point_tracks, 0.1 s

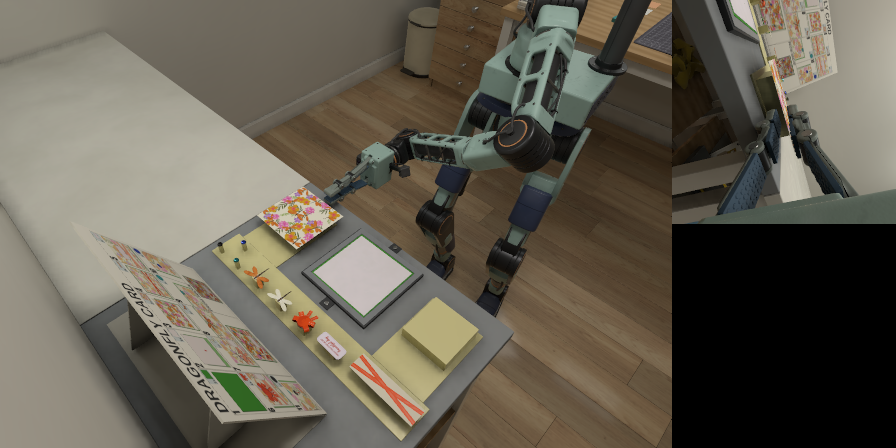R -6 -72 1087, -72 50 -47, 1 -68 -73, 13. Base. Camera 778, 0 -68 -74
0: (367.1, 170.4, 1.143)
1: (332.4, 197.9, 1.099)
2: (332.4, 187.8, 1.075)
base: (0.000, 0.000, 0.000)

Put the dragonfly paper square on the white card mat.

0: (361.4, 174.7, 1.134)
1: (326.2, 202.8, 1.090)
2: (326.0, 192.8, 1.066)
